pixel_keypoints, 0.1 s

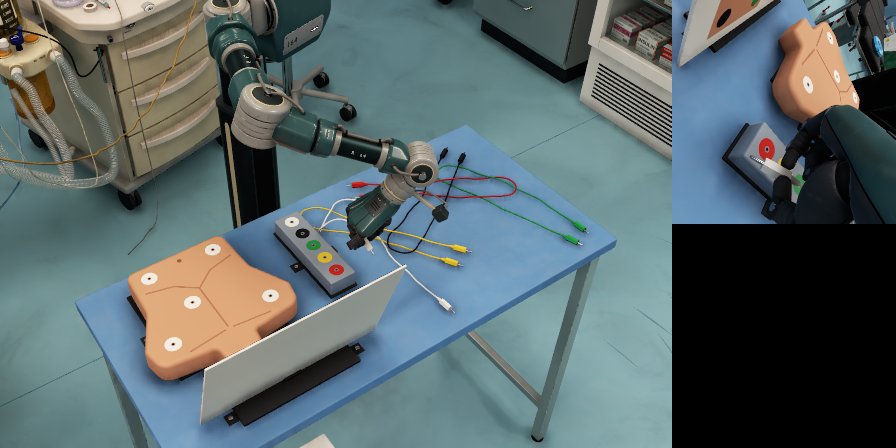R 58 38 1733, -15 49 86, -80 45 -40, 0, tips 18 36 106, 19 58 107, 6 45 63, -10 44 56, -22 42 51. Base. Camera 1340, -1 -72 -69

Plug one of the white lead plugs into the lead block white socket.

R524472508508497510503502511t503521486i504480485m500500500r500500500l500500500 B500500500
